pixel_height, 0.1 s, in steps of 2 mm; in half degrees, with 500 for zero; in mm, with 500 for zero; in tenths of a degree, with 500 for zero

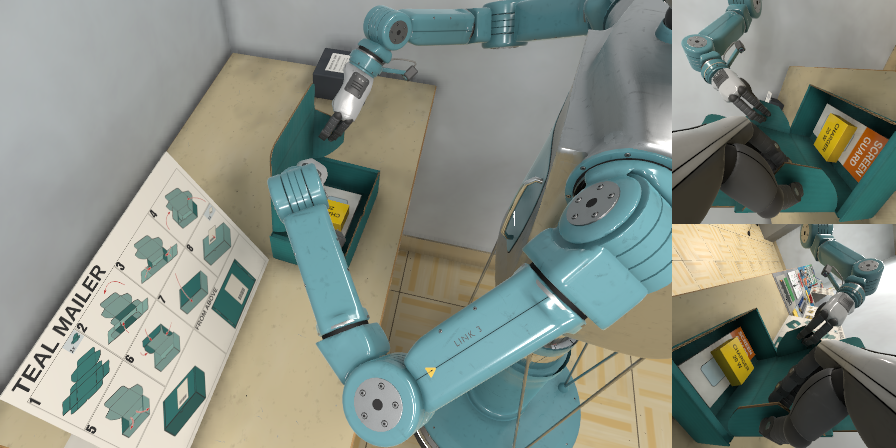R -10 681 755, -43 90 6, -30 -8 -95, 16, tips 15 19 124, 21 48 124, 4 52 124. L -71 682 584, -38 90 23, -37 8 -92, 0, tips 16 -31 122, 21 -44 122, 4 -47 121. Base. Camera 1630, 0 79 62, 100 0 0

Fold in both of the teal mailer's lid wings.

R329133475500500500484t504540486i498480488m500491495 L294199474500500500500t503469486i498518490m501508497
